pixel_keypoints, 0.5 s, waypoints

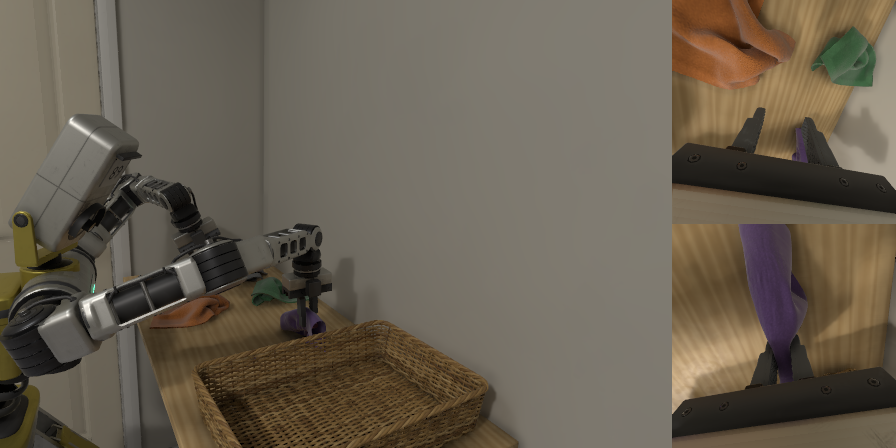R -69 234 1089, 0 97 23, 88 -11 47, 17. L -332 112 1203, 34 86 39, 81 -48 35, 48. Base. Camera 532, 4 -98 -21

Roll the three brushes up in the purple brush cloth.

R472593510473662517484656513 L356504500 B500500500
